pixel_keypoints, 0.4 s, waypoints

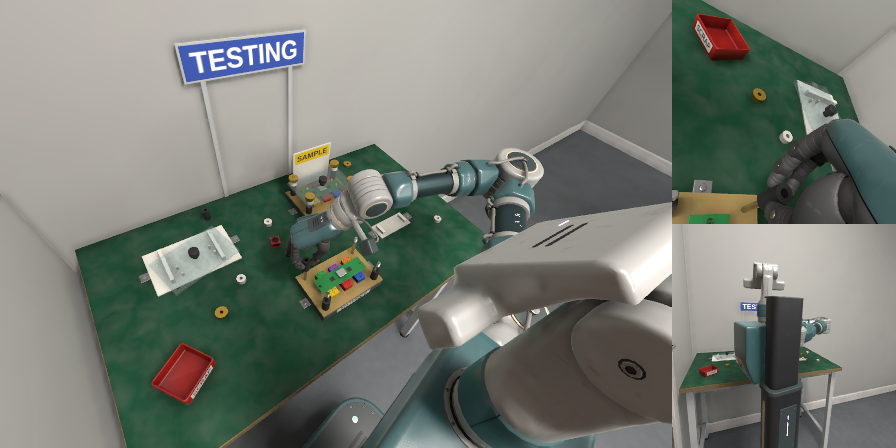R -66 84 689, -15 64 75, -98 3 -22, 9, tips 15 34 124, 24 58 125, 6 58 125, -10 43 56, -22 42 51. Base. Camera 1460, 12 -66 -75

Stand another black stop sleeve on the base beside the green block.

R474506506474556503465556506t501516494i498492497m499491495r500500500l500500500 B500500500
